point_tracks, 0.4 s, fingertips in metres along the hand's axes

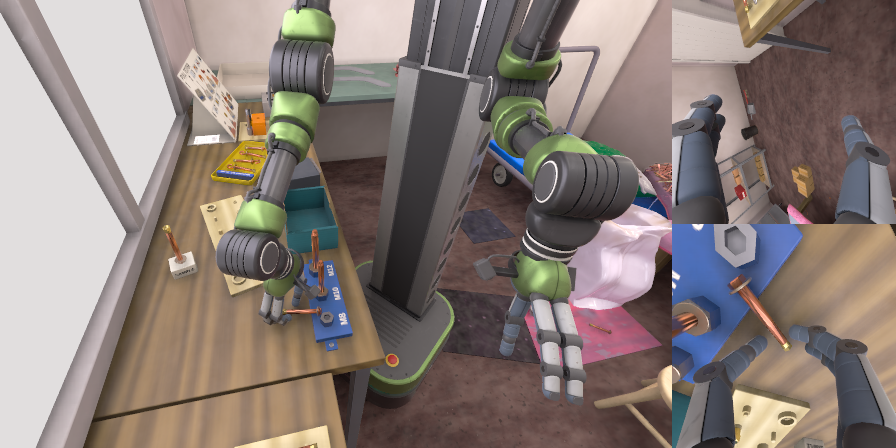R -104 183 675, -3 78 63, -52 53 -67, 33, tips 0 -28 147, 12 14 144, -12 31 147. L 255 183 415, -14 99 -7, 12 8 99, 126, tips 0 75 145, 12 -74 147, -12 -74 147. Base. Camera 601, 1 -76 -65
0: (282.4, 270.4, 0.599)
1: (294.1, 299.9, 0.693)
2: (278.8, 317.5, 0.657)
3 thumb: (0.000, -0.028, 0.147)
4 index: (0.012, 0.014, 0.144)
5 middle: (-0.012, 0.031, 0.147)
10: (538.1, 271.0, 0.423)
11: (506.0, 345.2, 0.487)
12: (561.6, 385.5, 0.342)
13 thumb: (0.000, 0.075, 0.145)
14 index: (0.012, -0.074, 0.147)
15 middle: (-0.012, -0.074, 0.147)
base: (0.000, 0.000, 0.000)

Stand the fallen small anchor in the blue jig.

0: (294.7, 269.6, 0.599)
1: (301.8, 296.9, 0.697)
2: (283.6, 315.6, 0.657)
3 thumb: (0.000, -0.030, 0.146)
4 index: (0.012, 0.027, 0.146)
5 middle: (-0.012, 0.028, 0.147)
10: (538.1, 271.0, 0.423)
11: (506.0, 345.3, 0.487)
12: (561.5, 385.5, 0.343)
